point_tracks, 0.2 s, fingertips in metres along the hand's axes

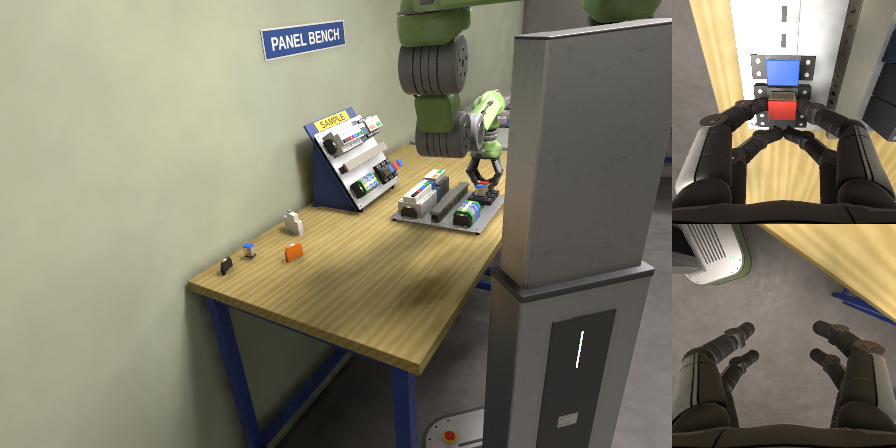R 746 -202 1388, 10 90 42, 5 -43 90, 64, tips 19 -40 146, 18 40 146, -18 40 146, -18 -40 146. L 496 -136 1449, 10 90 42, -83 -16 54, 27, tips 19 19 146, 18 -23 147, -18 -8 141, -18 7 141. Base. Camera 614, -10 -90 -42
0: (573.5, 122.0, 1.338)
1: (574.5, 163.6, 1.350)
2: (563.1, 155.8, 1.426)
3 thumb: (0.019, -0.040, 0.146)
4 index: (0.018, 0.040, 0.146)
5 middle: (-0.018, 0.040, 0.146)
6 ring: (-0.018, -0.040, 0.146)
10: (485.4, 146.9, 1.399)
11: (476.8, 181.3, 1.462)
12: (491.0, 182.8, 1.436)
13 thumb: (0.019, 0.019, 0.146)
14 index: (0.018, -0.023, 0.147)
15 middle: (-0.018, -0.008, 0.141)
16 ring: (-0.018, 0.007, 0.141)
base: (0.000, 0.000, 0.000)

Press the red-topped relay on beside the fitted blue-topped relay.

0: (573.6, 121.9, 1.337)
1: (574.6, 163.5, 1.350)
2: (563.2, 155.7, 1.426)
6 ring: (-0.018, -0.039, 0.146)
10: (485.1, 144.9, 1.395)
11: (473.5, 179.1, 1.463)
12: (493.8, 181.2, 1.428)
13 thumb: (0.019, 0.033, 0.147)
14 index: (0.018, -0.034, 0.147)
15 middle: (-0.018, -0.026, 0.145)
16 ring: (-0.018, 0.026, 0.146)
